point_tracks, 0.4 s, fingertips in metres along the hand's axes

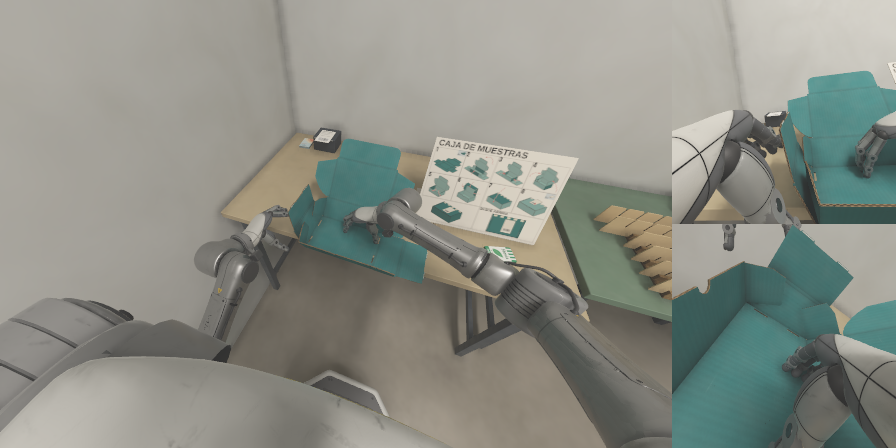R 88 41 809, -1 64 77, -85 -41 33, 100, tips 9 -7 133, 25 108 135, 7 110 135, -11 109 131. L -154 21 713, 55 22 80, 2 96 -27, 99, tips 9 6 134, 24 -108 136, 7 -108 136, -11 -109 131. Base. Camera 1438, 0 -65 -76
0: (363.1, 211.9, 0.717)
1: (374.5, 241.6, 0.789)
2: (345.1, 227.3, 0.829)
3 thumb: (0.009, -0.007, 0.133)
4 index: (0.025, 0.108, 0.135)
5 middle: (0.007, 0.110, 0.135)
6 ring: (-0.011, 0.109, 0.131)
10: (254.8, 221.3, 0.616)
11: (285.8, 248.2, 0.696)
12: (287.3, 211.9, 0.729)
13 thumb: (0.009, 0.006, 0.134)
14 index: (0.024, -0.108, 0.136)
15 middle: (0.007, -0.108, 0.136)
16 ring: (-0.011, -0.109, 0.131)
base: (0.000, 0.000, 0.000)

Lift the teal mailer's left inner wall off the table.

0: (361.8, 213.5, 0.724)
1: (374.2, 243.2, 0.794)
2: (344.8, 229.6, 0.836)
3 thumb: (0.009, -0.006, 0.133)
4 index: (0.025, 0.109, 0.135)
5 middle: (0.007, 0.111, 0.136)
10: (239.8, 223.3, 0.670)
11: (271.8, 250.1, 0.737)
12: (275.4, 215.1, 0.776)
14 index: (0.026, -0.117, 0.131)
15 middle: (0.007, -0.109, 0.136)
